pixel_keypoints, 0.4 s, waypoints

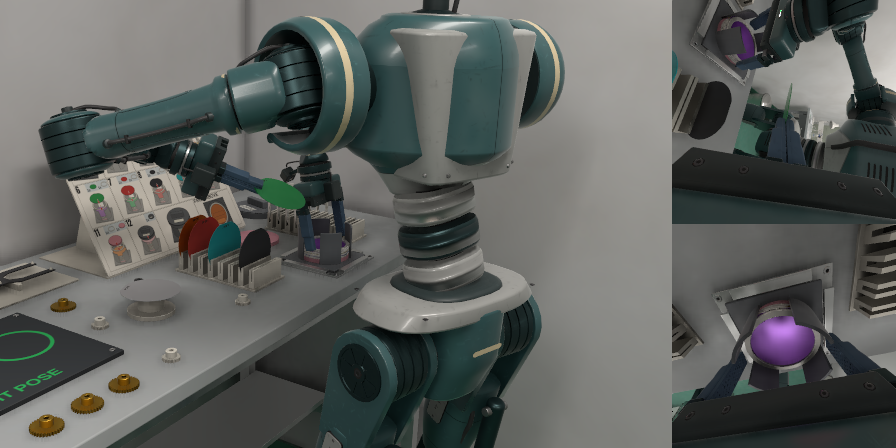R -20 27 1583, 16 97 18, 51 -23 83, 110. L -145 -70 1403, 91 35 23, 42 -78 -47, 0. Base. Camera 533, 4 -96 -29

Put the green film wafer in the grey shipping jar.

R487357477473455482506437483 L357411507423435504420449504 B500500500
